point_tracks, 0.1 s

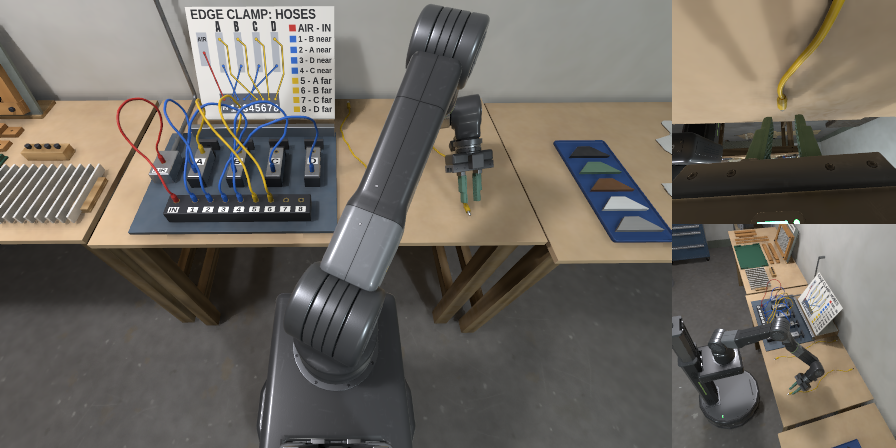R 364 -72 843, 13 98 18, 98 -15 10, 26. Base. Head 0 55. Camera 1514, 0 -57 -82
0: (467.2, 151.3, 0.821)
1: (461.5, 197.6, 0.840)
2: (477.5, 195.3, 0.845)
base: (0.000, 0.000, 0.000)
head: (-0.001, 0.960)

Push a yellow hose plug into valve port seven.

0: (467.5, 155.9, 0.833)
1: (459.9, 201.3, 0.852)
2: (476.0, 199.8, 0.855)
